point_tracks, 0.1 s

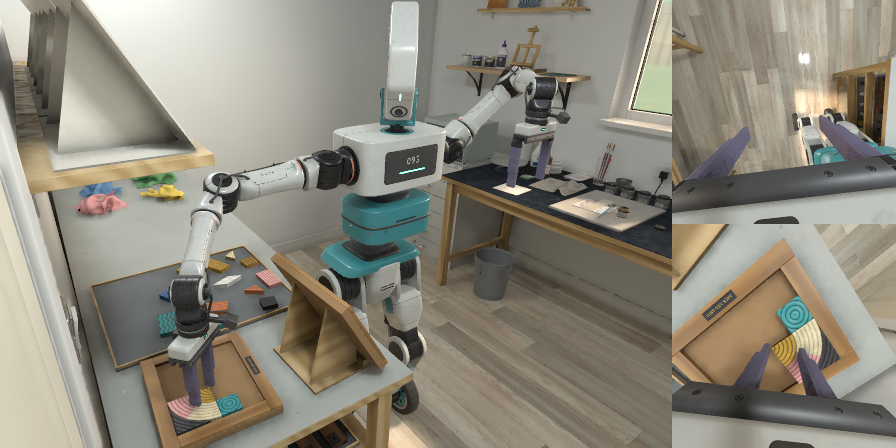R -299 372 1011, -1 91 41, -25 39 -89, 51. L 564 -134 1341, -1 91 41, -83 22 -51, 128. Base. Camera 804, 1 -91 -41
0: (195.4, 346.1, 0.962)
1: (209.4, 378.0, 1.043)
2: (193.2, 400.8, 0.980)
10: (532.5, 137.8, 1.292)
11: (509.2, 182.2, 1.303)
12: (539.9, 173.6, 1.379)
base: (0.000, 0.000, 0.000)

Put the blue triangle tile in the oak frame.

0: (194.5, 339.2, 0.955)
1: (208.6, 371.9, 1.035)
2: (192.2, 394.5, 0.972)
